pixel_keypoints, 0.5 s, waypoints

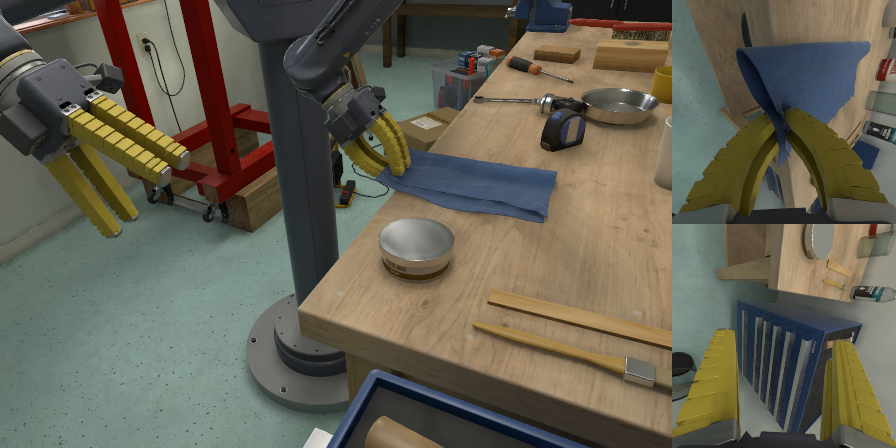R -197 -23 522, 67 70 24, 64 -39 -66, 108. L 113 -91 881, 64 76 13, 61 -40 -69, 1. Camera 429, -7 -83 -55

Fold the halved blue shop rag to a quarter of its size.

R223340500 L518347503563422505558428501
